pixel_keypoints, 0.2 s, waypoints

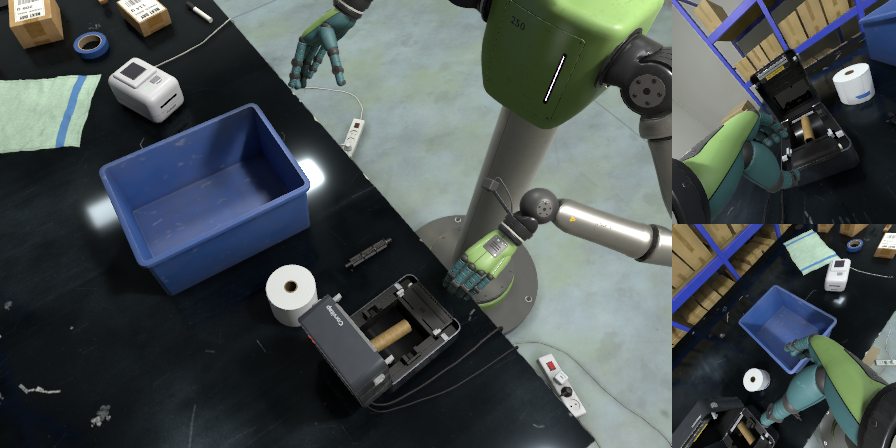R -37 -276 1044, -4 99 15, -78 -13 61, 96, tips 15 -12 123, 21 106 124, 4 106 125, -13 107 122, -28 104 102. L 263 115 1162, -31 63 71, 69 -37 63, 54, tips 15 -13 124, 21 -81 125, 4 -81 126, -12 -82 122, -27 -84 109. Camera 1225, -3 -52 -85

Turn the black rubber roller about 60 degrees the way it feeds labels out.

R482188500 L638525533623569526603587528t500501500i500500500m500500499r500500500
